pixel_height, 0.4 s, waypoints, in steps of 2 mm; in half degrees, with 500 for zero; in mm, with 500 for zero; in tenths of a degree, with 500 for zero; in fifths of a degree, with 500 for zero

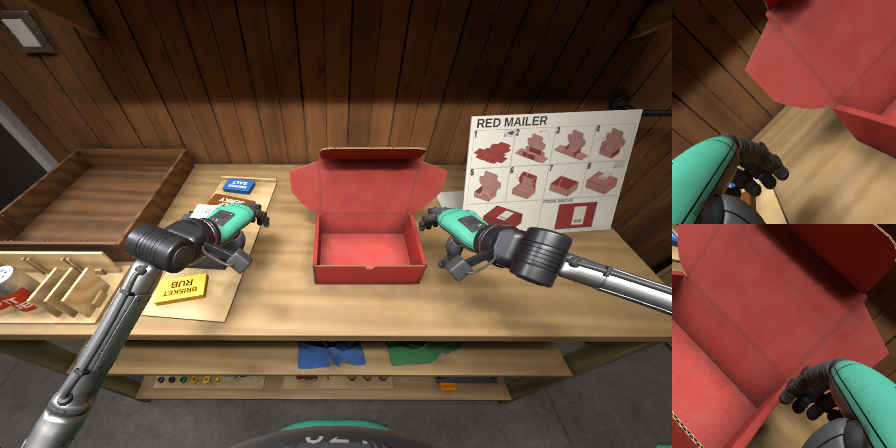R 208 444 353, -9 96 28, -29 -29 91, 72, tips 15 3 125, 21 90 126, 4 90 125, -12 91 122, -28 92 108. L -174 443 365, 8 96 28, -30 29 -91, 72, tips 14 -3 125, 21 -90 126, 4 -90 126, -12 -91 122, -28 -91 109. Base. Head 0 45. Camera 1402, 0 73 68, 100 0 0

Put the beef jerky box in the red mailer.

R433243479500500500501t500500500i500500500r500500500l500499501 L247221484493502500494t501494500i500503500m500502499r500500500l500499500 B500500500 E499500
